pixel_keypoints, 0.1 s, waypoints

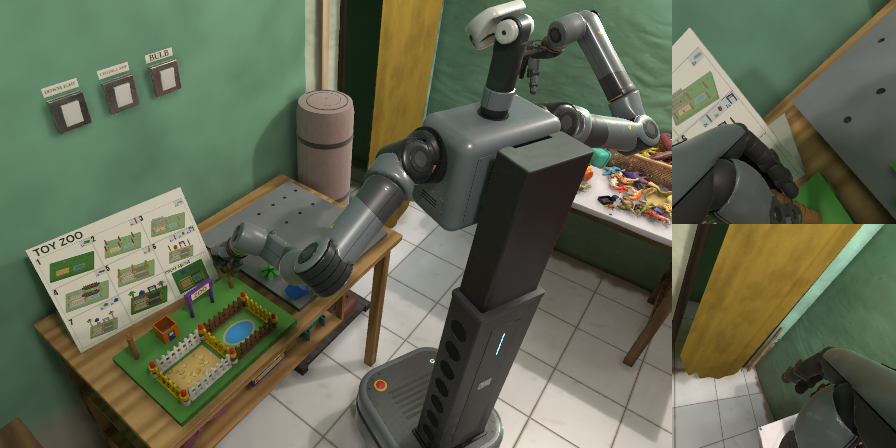R 598 -447 1545, -2 77 64, -9 -64 76, 96, tips 17 -13 122, 29 106 123, 6 107 125, -18 107 121. L -307 132 1421, -9 78 62, 76 46 -47, 7, tips 17 -33 124, 24 -54 124, 6 -60 125, -14 -42 56. Base. Camera 1107, 3 -77 -64

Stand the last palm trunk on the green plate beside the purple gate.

R698231500695299500681276500t500500500 L392519500398571499390562502t500506500i501493500m500495500r500500502 B500500500
